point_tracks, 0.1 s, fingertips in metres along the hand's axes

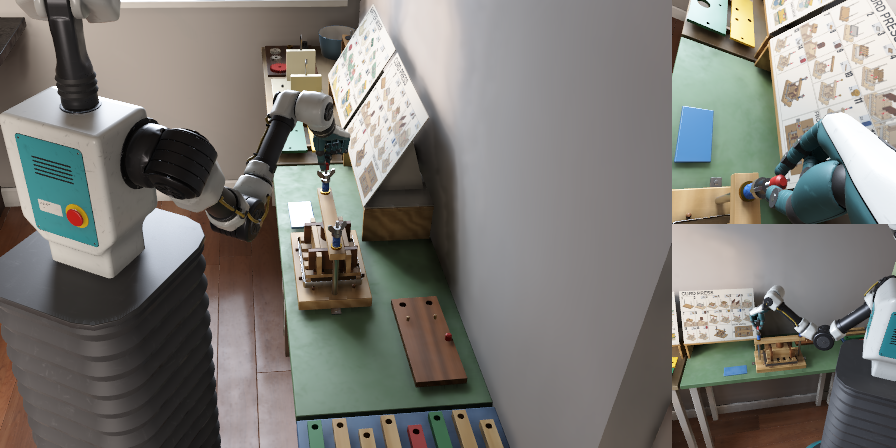R -26 -153 1870, -3 84 54, 39 -49 78, 3, tips 16 33 124, 16 59 125, 7 45 66, -10 42 58, -21 41 53. Base. Camera 1195, 3 -82 -57
0: (326.0, 119.1, 1.804)
1: (322.9, 164.4, 1.861)
2: (326.6, 160.5, 1.879)
3 thumb: (0.016, 0.033, 0.124)
4 index: (0.016, 0.059, 0.125)
5 middle: (0.007, 0.045, 0.066)
6 ring: (-0.010, 0.042, 0.058)
7 little: (-0.021, 0.041, 0.053)
base: (0.000, 0.000, 0.000)

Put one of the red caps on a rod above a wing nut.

0: (325.8, 120.0, 1.806)
1: (323.0, 164.9, 1.863)
2: (326.2, 161.6, 1.879)
3 thumb: (0.016, 0.040, 0.123)
4 index: (0.017, 0.054, 0.124)
